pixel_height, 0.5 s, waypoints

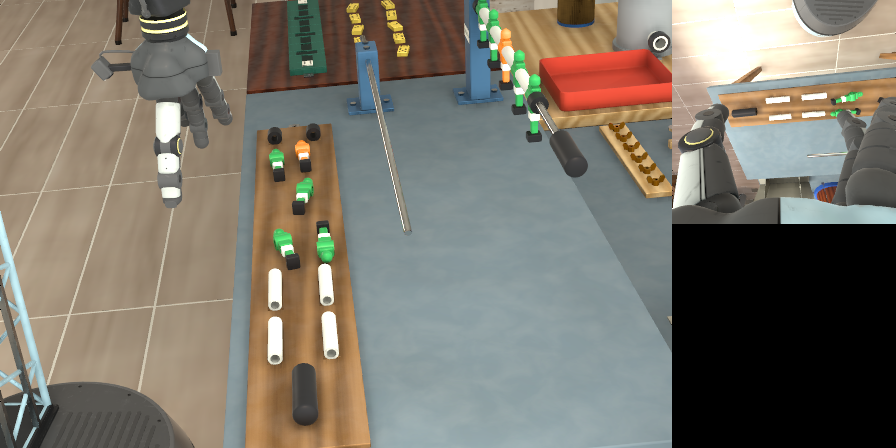R -249 580 1280, 0 100 0, 10 0 100, 152, tips 0 -89 176, 30 122 159, 0 87 179, -30 122 159. Camera 873, -4 48 88, 100 8 0

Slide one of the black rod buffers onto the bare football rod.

R210149256500525500465t500517499i500502498m500479499r500502498
